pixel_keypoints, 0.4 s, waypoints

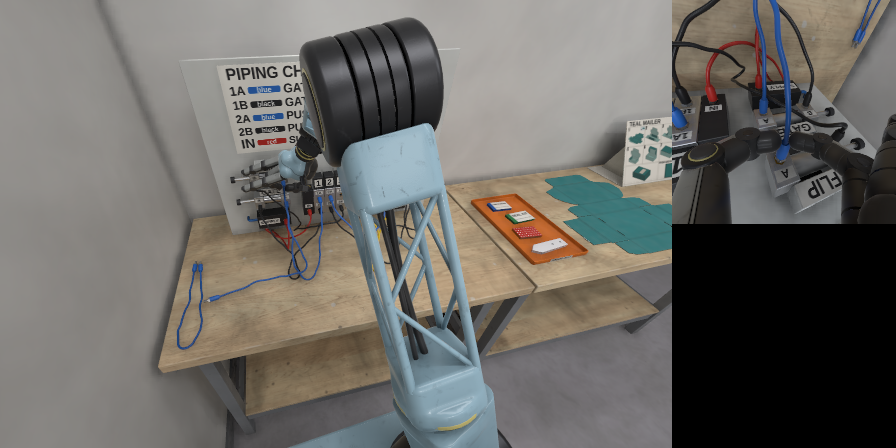R -172 -116 935, -47 46 75, -87 -9 -49, 7, tips 0 -15 158, 30 123 159, 0 16 160, -30 123 158. Base. Head -16 40. Camera 749, 0 -77 -64

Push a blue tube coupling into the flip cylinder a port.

R460413500450447497444445502t500511493i500496503m500479488r500496504 B500500500
